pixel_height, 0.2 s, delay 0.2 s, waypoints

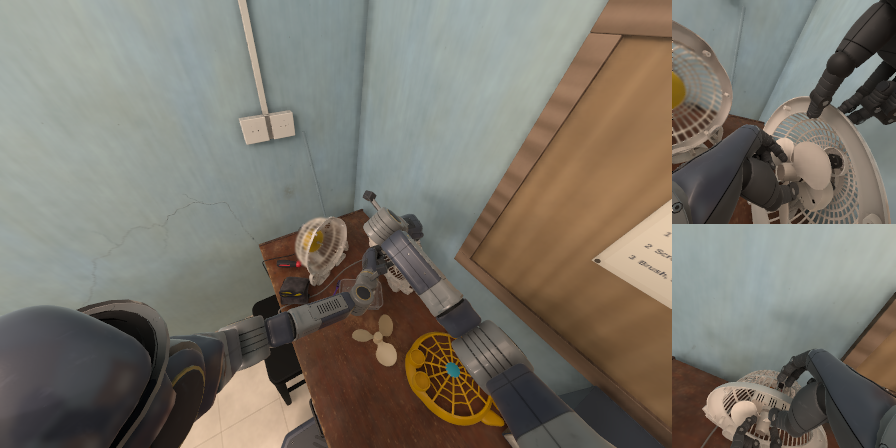R 202 524 495, 0 93 37, 90 -17 41, 38, tips 15 20 125, 23 73 125, 6 73 125, -10 40 66, -21 39 60. L 192 635 494, 82 37 44, 41 14 -90, 19, tips 15 -23 125, 15 -70 125, 6 -43 74, -10 -40 66, -21 -39 60. Camera 779, 0 70 72, 100 0 0

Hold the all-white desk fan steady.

R398233255499499500490t500506500i500495500m500496500r500500500l500500500 L389254144500501501493t501493499i500503500m500500499r500500499l500499500
